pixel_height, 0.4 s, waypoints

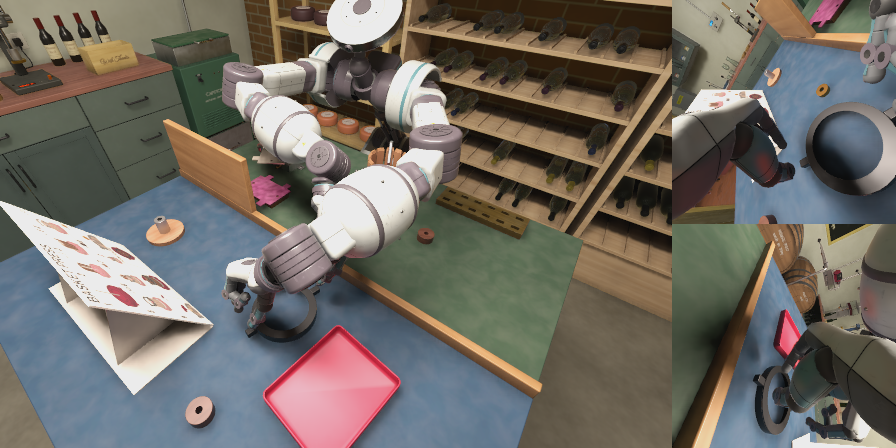R -40 583 478, -47 81 -34, 53 -5 -85, 16, tips 22 32 153, 23 84 155, 9 55 93. L -179 582 366, -24 94 -24, 73 1 -68, 15, tips 21 -33 153, 23 -83 155, 9 -54 92. Base. Camera 660, 1 67 74, 100 -1 0

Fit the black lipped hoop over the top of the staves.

R315279048500500500501t500500500i500500500m500500500 L247321050500501500500t500500500i500500500m500501500 B500500500
